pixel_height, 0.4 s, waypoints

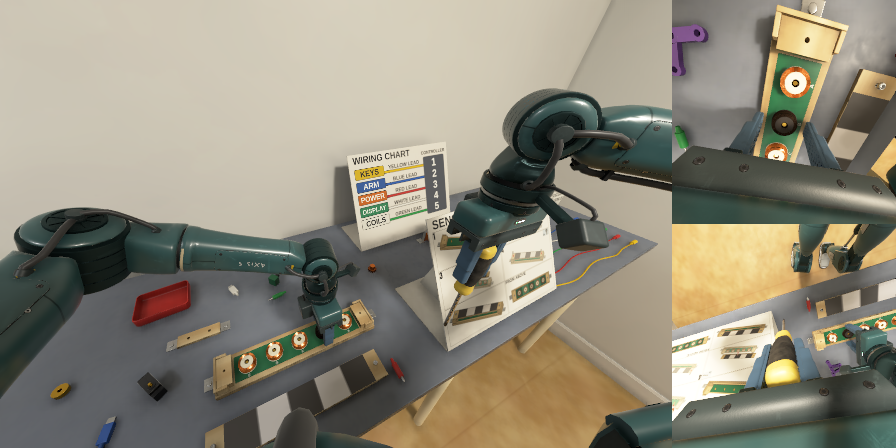R 208 254 244, -1 100 1, -93 -1 -36, 29. L -30 485 291, 0 100 0, 41 0 -91, 56. Base. Head -8 34. Camera 519, 0 56 83, 100 0 0

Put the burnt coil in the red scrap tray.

R470269266500500500471 L322327028500500500500 B500500500 E500500
